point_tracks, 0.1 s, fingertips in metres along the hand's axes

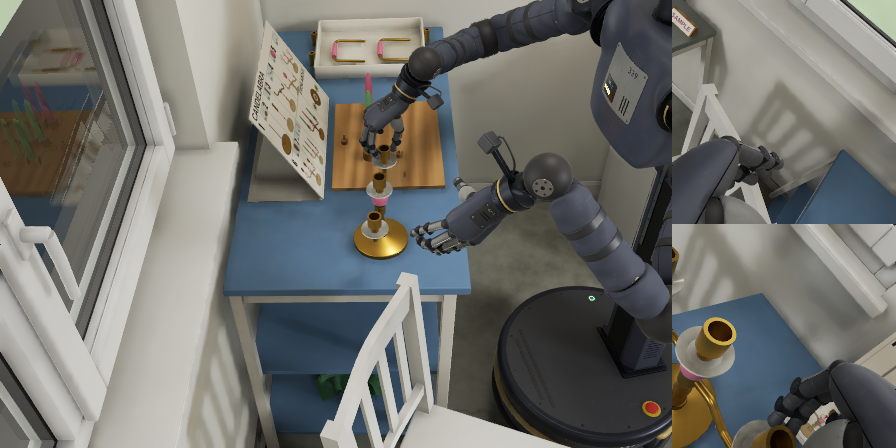R 109 -172 1758, 6 69 72, -95 27 -18, 26, tips 15 23 125, 24 65 126, 6 64 125, -10 40 66, -22 39 60. L 177 -26 1323, -36 -14 92, 61 -78 12, 96, tips 15 12 123, 21 -106 124, 4 -106 125, -13 -107 122, -28 -104 102. Base. Camera 1332, -6 -70 -72
0: (381.7, 106.3, 1.671)
1: (391.8, 145.7, 1.762)
2: (372.9, 150.7, 1.754)
3 thumb: (0.015, 0.023, 0.125)
4 index: (0.024, 0.065, 0.126)
5 middle: (0.006, 0.064, 0.125)
6 ring: (-0.010, 0.040, 0.066)
7 little: (-0.022, 0.039, 0.060)
10: (473.9, 216.6, 1.212)
11: (457.4, 181.8, 1.330)
12: (417.2, 234.1, 1.316)
13 thumb: (0.015, 0.012, 0.123)
14 index: (0.021, -0.106, 0.124)
15 middle: (0.004, -0.106, 0.125)
16 ring: (-0.013, -0.107, 0.122)
17 little: (-0.028, -0.104, 0.102)
base: (0.000, 0.000, 0.000)

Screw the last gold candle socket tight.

0: (381.6, 106.3, 1.671)
1: (388.5, 146.7, 1.760)
2: (376.2, 149.8, 1.755)
3 thumb: (0.016, 0.034, 0.123)
4 index: (0.023, 0.059, 0.125)
5 middle: (0.006, 0.061, 0.124)
6 ring: (-0.010, 0.040, 0.065)
7 little: (-0.021, 0.039, 0.059)
10: (474.2, 216.2, 1.212)
11: (457.6, 181.4, 1.330)
12: (417.4, 233.6, 1.316)
